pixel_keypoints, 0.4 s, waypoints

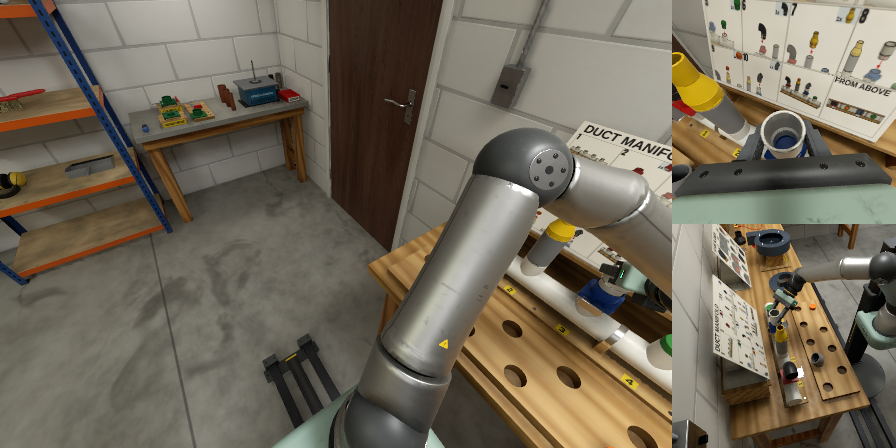R 614 107 578, 36 -3 93, 89 31 -33, 51. Base. Camera 646, 0 -73 -68

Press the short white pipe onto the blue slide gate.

R820603524762573516796588522 B500500500
